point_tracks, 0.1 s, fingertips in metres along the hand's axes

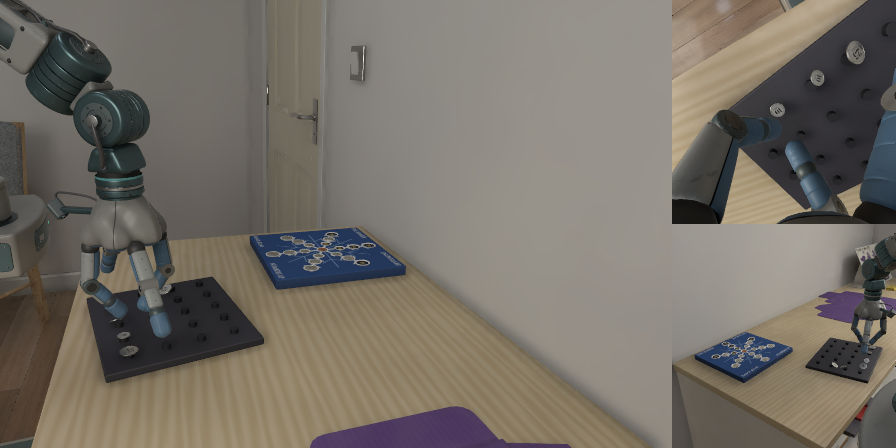R -292 113 733, -2 95 30, 79 -16 59, 13, tips 0 -17 158, 124 0 138, 0 16 158, -124 0 138. Base. Camera 403, 3 -96 -29
0: (123.1, 221.8, 0.697)
1: (119.2, 304.7, 0.723)
2: (143.1, 298.8, 0.743)
3 thumb: (0.000, -0.017, 0.158)
4 index: (0.124, 0.000, 0.138)
5 middle: (0.000, 0.016, 0.158)
6 ring: (-0.124, 0.000, 0.138)
base: (0.000, 0.000, 0.000)

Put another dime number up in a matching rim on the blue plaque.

0: (112.9, 224.7, 0.684)
1: (108.9, 309.2, 0.709)
2: (133.4, 303.2, 0.729)
